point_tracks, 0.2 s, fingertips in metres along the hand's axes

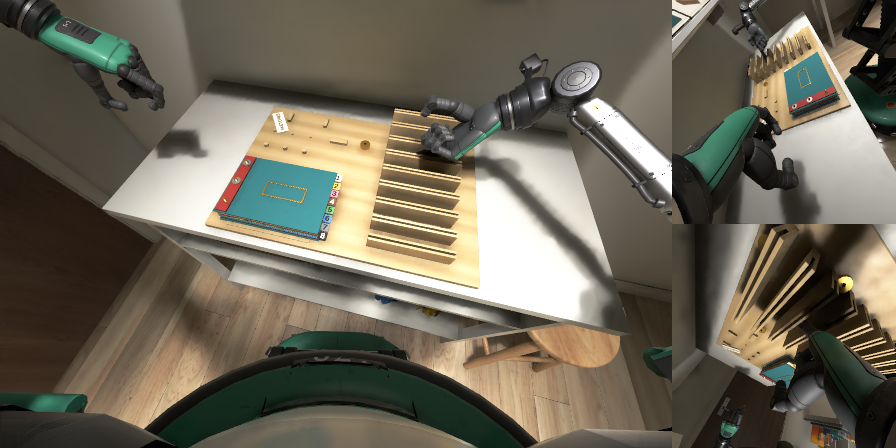R 151 -192 464, -97 -20 10, -2 51 86, 56, tips 17 21 106, 27 143 97, 6 40 64, -10 38 59, -21 38 54. L -355 -207 443, 0 50 87, -100 1 -1, 25, tips 16 -19 107, 16 -74 108, 7 -43 74, -10 -40 66, -21 -39 59. Base. Head 1 52. Camera 446, 0 -49 -87
0: (477.8, 133.6, 0.453)
1: (419.8, 105.1, 0.432)
2: (408.0, 139.1, 0.497)
3 thumb: (0.017, 0.021, 0.106)
4 index: (0.027, 0.143, 0.097)
5 middle: (0.006, 0.040, 0.064)
6 ring: (-0.010, 0.038, 0.059)
7 little: (-0.021, 0.038, 0.054)
10: (82.2, 33.3, 0.339)
11: (129.3, 110.4, 0.443)
12: (153.8, 110.2, 0.443)
13 thumb: (0.016, -0.019, 0.107)
14 index: (0.016, -0.074, 0.108)
15 middle: (0.007, -0.043, 0.074)
16 ring: (-0.010, -0.040, 0.066)
17 little: (-0.021, -0.039, 0.059)
base: (0.000, 0.000, 0.000)
head: (0.024, 0.915)

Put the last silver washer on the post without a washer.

0: (473.7, 136.9, 0.461)
1: (414.8, 111.6, 0.445)
2: (405.5, 144.2, 0.510)
5 middle: (0.005, 0.040, 0.065)
6 ring: (-0.010, 0.038, 0.060)
7 little: (-0.020, 0.037, 0.054)
10: (82.1, 33.2, 0.339)
11: (129.2, 110.4, 0.443)
12: (153.9, 110.2, 0.443)
13 thumb: (0.017, -0.018, 0.108)
14 index: (0.017, -0.074, 0.107)
17 little: (-0.021, -0.040, 0.059)
head: (0.025, 0.914)
